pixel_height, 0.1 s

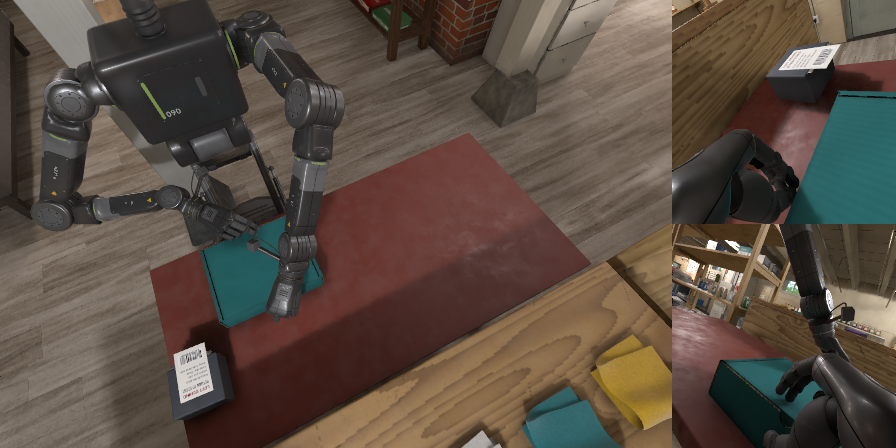R -294 865 465, 62 78 -7, 65 -56 -52, 40, tips 15 19 124, 24 75 125, 6 74 125, -10 40 66, -21 39 59. L -194 883 238, -16 99 5, 27 0 96, 0, tips 16 -41 124, 24 -50 125, 6 -50 125, -10 -41 60, -21 -40 55. Base. Camera 932, -4 88 48, 100 5 0

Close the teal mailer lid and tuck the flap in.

R249228064500500500501t500501500i500500500m500500500r500500500l500500500 L278306048t501498499i499502499m500501500r500500500l500500500 B500500500
